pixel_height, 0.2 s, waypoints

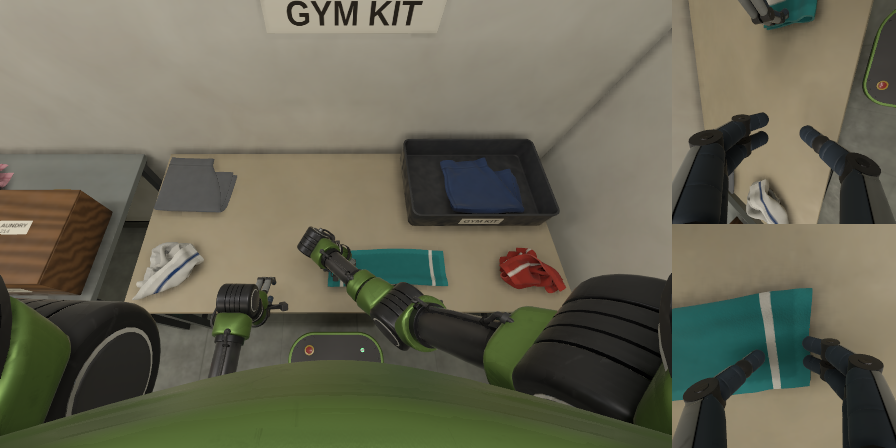R 6 987 311, 0 100 0, -100 0 0, 41, tips 0 -30 145, 12 28 147, -12 28 147. L -201 868 196, 7 82 57, 0 57 -82, 34, tips 0 26 145, 12 -25 147, -12 -24 147. Base. Head 0 64. Camera 1028, 0 90 44, 100 0 0

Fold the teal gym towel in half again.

R337266042500500500501t500500500i500501500m500500500 L269290160500500500499t500500500i500500500m500500500 B500500500
